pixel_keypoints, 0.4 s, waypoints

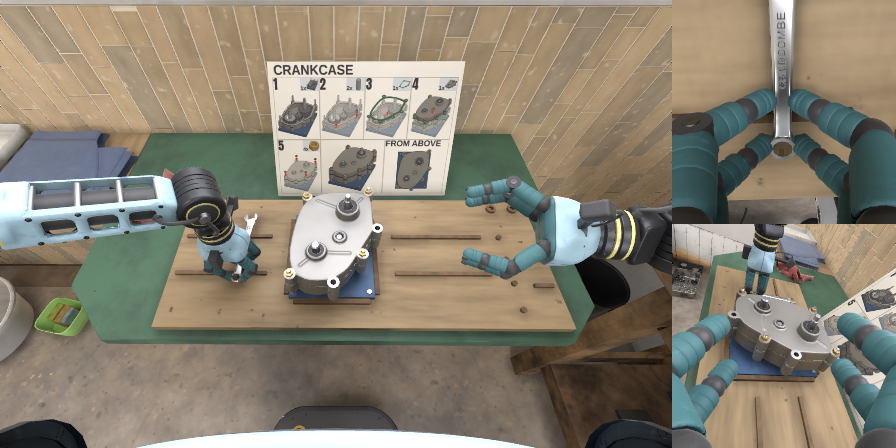R 190 4 426, -93 -6 37, 16 -96 25, 70, tips 18 -43 129, 19 43 130, -19 43 129, -19 -43 130. L -197 89 625, 0 57 82, 100 5 -4, 6, tips 19 10 130, 19 -12 131, -19 -15 131, -19 13 131. Base. Head 0 55. Camera 605, 0 -57 -82

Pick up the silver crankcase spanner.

Rt500500501m500499500 L382509477406559481396558480t500476485i500537474m500539473r500463475 B500500500 E500500
